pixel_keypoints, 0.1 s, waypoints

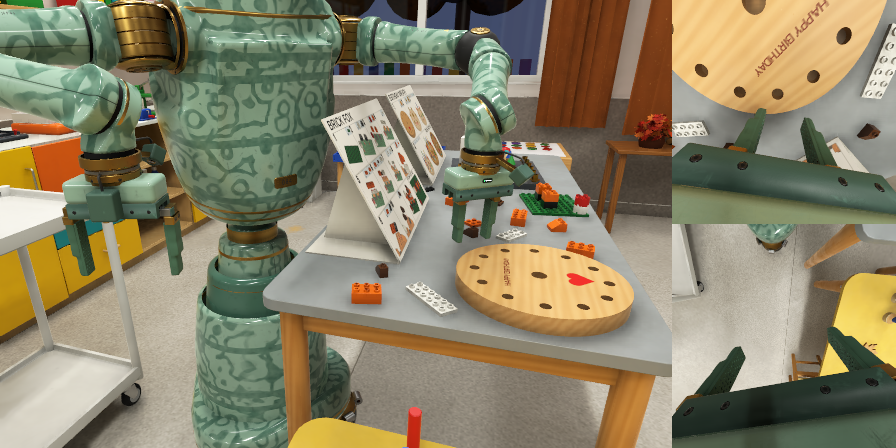R -275 55 602, 1 93 36, 100 -1 -1, 110. L 245 16 809, 0 91 40, -96 12 -26, 47. Base. Camera 1110, -1 -94 -35

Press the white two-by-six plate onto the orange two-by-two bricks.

R279430500248560500344559500 L622431427598539422632529430 B500500500
